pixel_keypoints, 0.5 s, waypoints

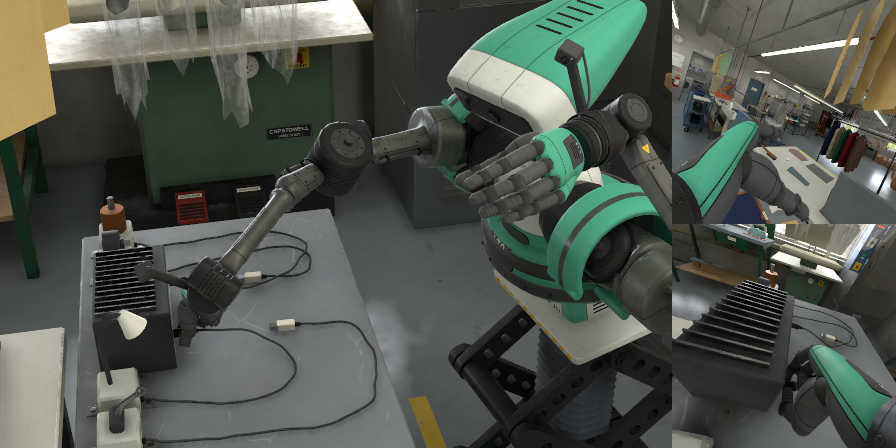R -250 184 1720, -32 81 49, 0 -52 85, 0, tips 12 39 104, 18 60 108, 7 45 63, -10 43 56, -22 41 51. L 149 -46 1180, -92 39 6, 2 -12 99, 96, tips 15 12 123, 21 -106 124, 4 -106 125, -13 -107 122, -28 -104 102. Base. Camera 1076, -3 -86 -51

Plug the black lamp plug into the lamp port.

R355584499336674501339663501t510527479i507469474m500500501r500500500l500500500 L730374500625432501635445501 B500500500
